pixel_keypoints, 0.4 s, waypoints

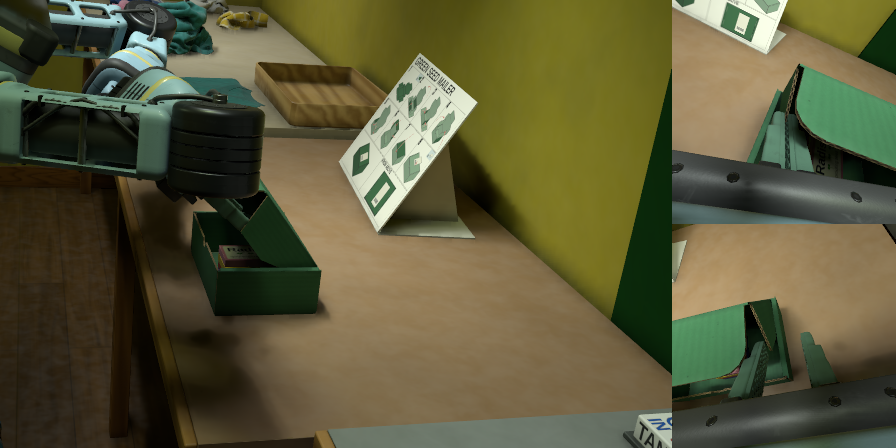R -142 -15 1378, 63 63 46, 27 37 -89, 36. L -191 -75 1594, 78 37 50, 42 28 -86, 2. Base. Camera 660, 12 -93 -36

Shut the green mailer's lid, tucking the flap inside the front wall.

R366350475393445485424454488 L318386500385432502381429499 B500500500
